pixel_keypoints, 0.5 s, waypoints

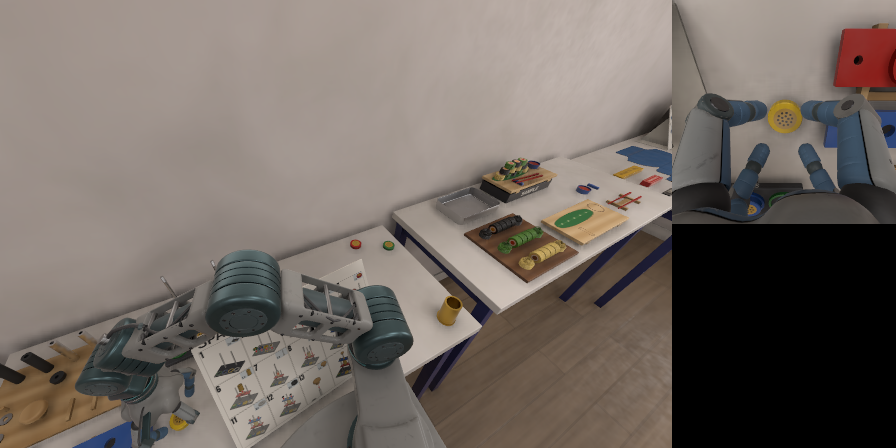R -376 437 594, 0 76 65, -95 -20 24, 61, tips 0 -40 157, 40 0 157, 0 40 157, -40 0 158. Base. Camera 762, 0 -77 -64

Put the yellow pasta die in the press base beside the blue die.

R317755504356791501326770504t500500500i501500500m500500500r500500500 B500500500
